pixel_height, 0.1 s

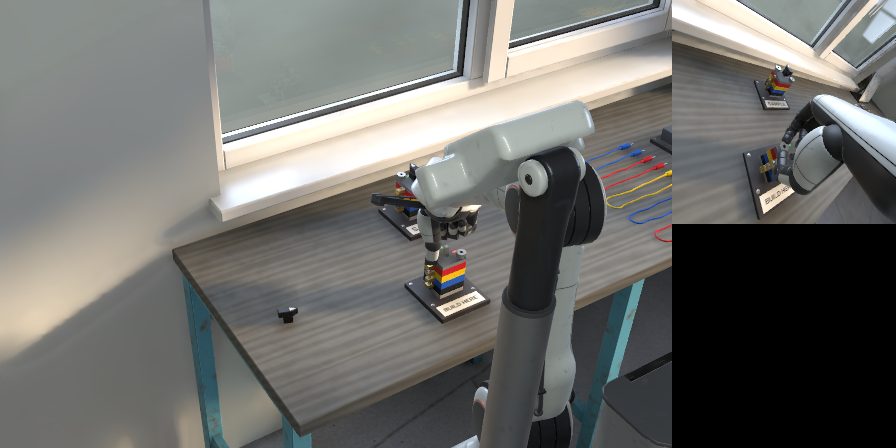R 195 1033 1330, 2 100 4, 23 -5 97, 4, tips 24 48 154, 25 83 156, 9 64 98, -14 59 88, -30 58 79. Base. Camera 1128, 0 59 81, 100 0 0

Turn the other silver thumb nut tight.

R433251095500500500506t501495500i500505500m500500500r500500500l500500500 B500500500
